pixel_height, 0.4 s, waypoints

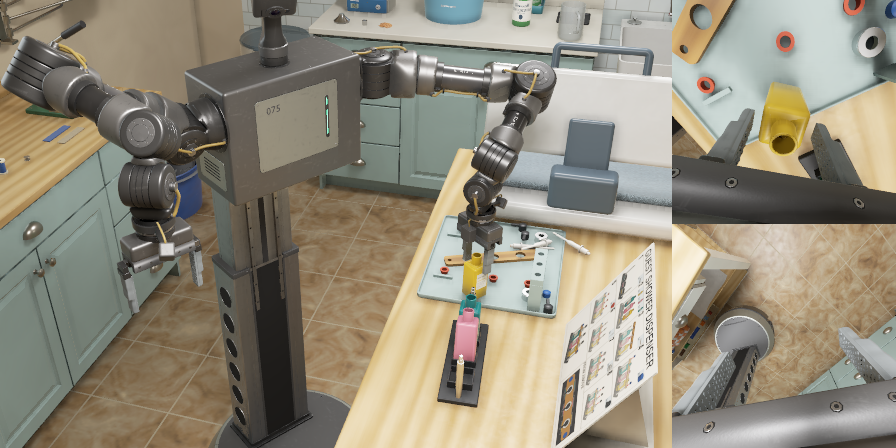R -313 822 1103, 0 100 0, -80 0 -60, 110. L 314 1127 1603, 0 100 -1, 54 -1 -84, 61. Base. Camera 1230, -1 53 85, 100 3 0

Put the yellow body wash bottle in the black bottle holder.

R165291407500500500500 L475268084500500500473 B500500500
